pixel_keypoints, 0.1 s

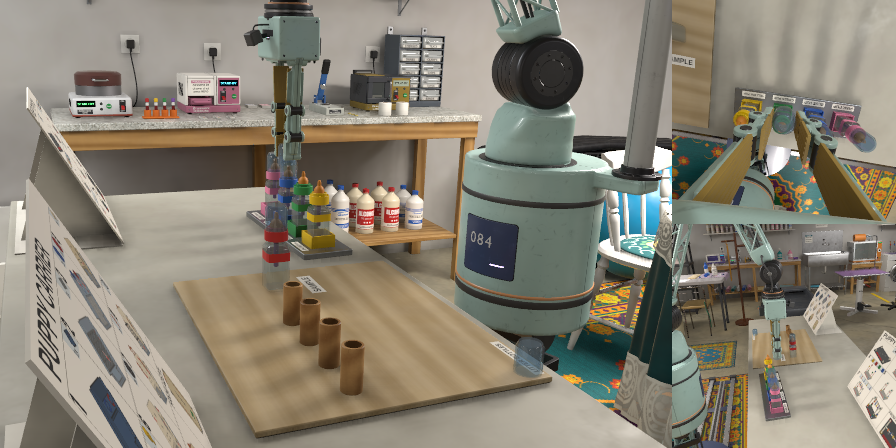R -93 -152 1400, -2 96 27, -43 -25 87, 34. Base. Camera 418, 3 -96 -26

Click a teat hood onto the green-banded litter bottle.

R455289502456383513452381492 B500500500
